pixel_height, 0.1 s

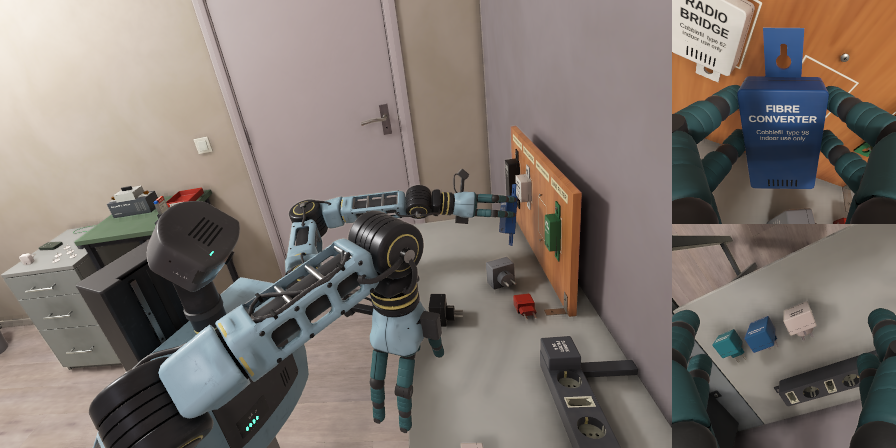R 5 463 428, 0 100 0, 51 0 86, 112, tips 19 -66 131, 19 66 131, -19 66 131, -19 -66 131. L 332 513 976, 97 23 -12, -2 -42 -91, 49, tips 19 32 130, 19 -33 131, -19 -33 131, -19 32 131. Base. Camera 688, -9 43 90, 98 21 0

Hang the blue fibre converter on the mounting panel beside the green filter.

R410378226500500500500 L509207174529506480485t500469489i500548477m500547477r500454478 B500500500
